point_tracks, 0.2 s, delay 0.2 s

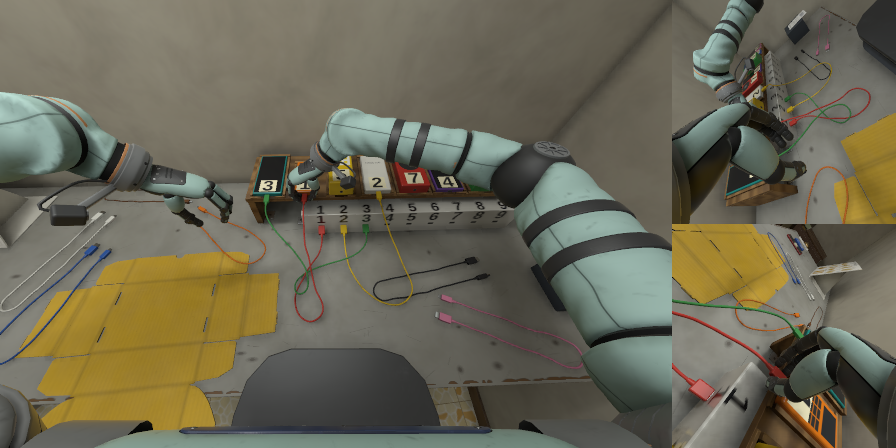R -75 -66 552, 0 50 86, -100 2 -1, 15, tips 15 29 104, 17 57 105, 2 55 106. L -223 -10 399, 0 59 81, -94 27 -20, 29, tips 13 -19 104, 19 -60 105, 5 -60 106. Base. Head 0 48. Camera 534, 0 -59 -81
0: (297.5, 159.9, 0.448)
1: (311.6, 196.1, 0.552)
2: (297.5, 196.4, 0.552)
3: (0.015, 0.029, 0.104)
4: (0.017, 0.057, 0.105)
5: (0.002, 0.055, 0.106)
10: (169.8, 163.3, 0.302)
11: (195.2, 221.1, 0.394)
12: (224.0, 214.0, 0.404)
13: (0.013, -0.019, 0.104)
14: (0.019, -0.060, 0.105)
15: (0.005, -0.060, 0.106)
base: (0.000, 0.000, 0.000)
head: (-0.001, 0.839)

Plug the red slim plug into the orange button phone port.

0: (297.5, 159.9, 0.449)
1: (314.7, 196.0, 0.553)
2: (294.4, 196.5, 0.552)
3: (0.014, 0.019, 0.105)
4: (0.020, 0.059, 0.105)
5: (0.005, 0.063, 0.105)
10: (169.8, 163.3, 0.302)
11: (195.2, 221.0, 0.394)
12: (224.0, 213.9, 0.404)
13: (0.014, -0.018, 0.105)
